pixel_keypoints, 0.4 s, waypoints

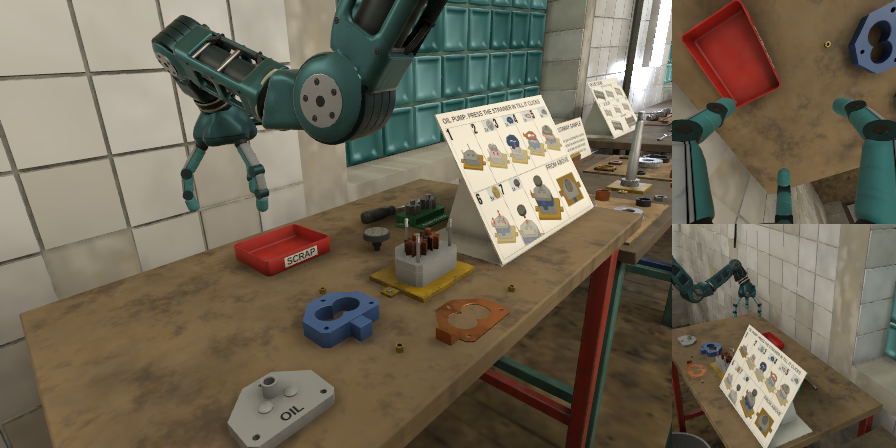R -170 -47 699, 9 94 33, -23 35 -91, 125, tips 0 -70 153, 61 35 153, -61 35 152. Base. Camera 346, -8 -94 -34

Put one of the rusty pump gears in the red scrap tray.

R398440550426514546389565548t500500500i500500500m500500500 B500500500
